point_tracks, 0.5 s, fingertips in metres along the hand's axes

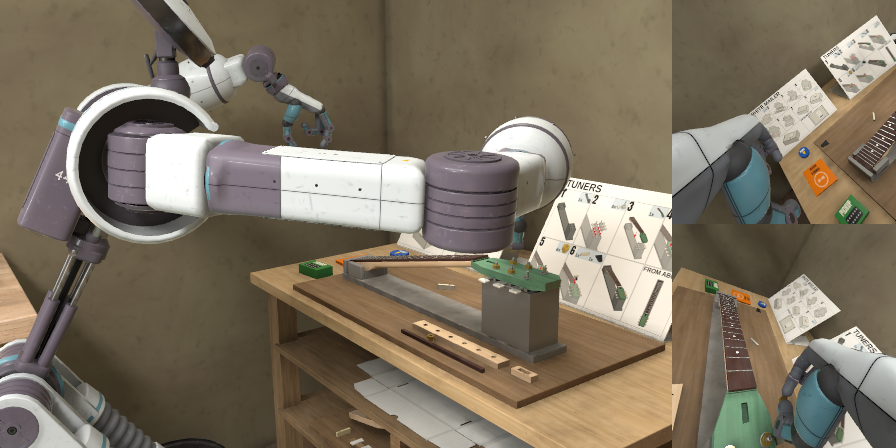R 362 50 1413, 4 97 23, 11 -23 97, 0, tips 24 43 133, 27 70 135, 9 54 81. L -74 -215 1881, 4 97 23, -94 12 -33, 42, tips 22 -16 147, 21 -101 148, 9 -55 93. Base. Camera 566, -4 -97 -23
0: (513.3, 189.8, 1.386)
1: (513.0, 248.9, 1.403)
2: (511.6, 246.3, 1.423)
3 thumb: (0.024, 0.043, 0.133)
4 index: (0.027, 0.070, 0.135)
5 middle: (0.009, 0.054, 0.081)
10: (305.4, 99.2, 1.854)
11: (297.0, 144.9, 1.871)
12: (318.5, 143.1, 1.891)
13 thumb: (0.022, -0.016, 0.147)
14 index: (0.021, -0.101, 0.148)
15 middle: (0.009, -0.055, 0.093)
base: (0.000, 0.000, 0.000)

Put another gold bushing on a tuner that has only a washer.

0: (543.6, 187.2, 1.281)
1: (543.4, 251.2, 1.298)
2: (539.8, 248.5, 1.318)
3 thumb: (0.024, 0.046, 0.131)
4 index: (0.027, 0.067, 0.133)
10: (305.5, 99.4, 1.854)
11: (297.0, 145.0, 1.871)
12: (318.5, 143.2, 1.891)
13 thumb: (0.021, -0.016, 0.147)
15 middle: (0.009, -0.055, 0.092)
